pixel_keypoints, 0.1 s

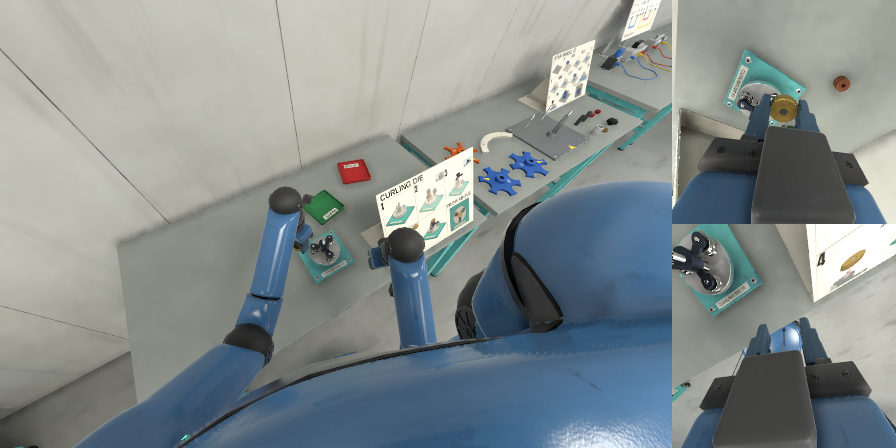R 129 111 725, -6 30 95, 98 -16 11, 44. L -116 65 774, 1 52 86, -81 -49 30, 37. Base. Camera 820, 0 -57 -82

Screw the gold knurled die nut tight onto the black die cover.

R554544501533558500553552500 L473488518470514511482526514 B500500500
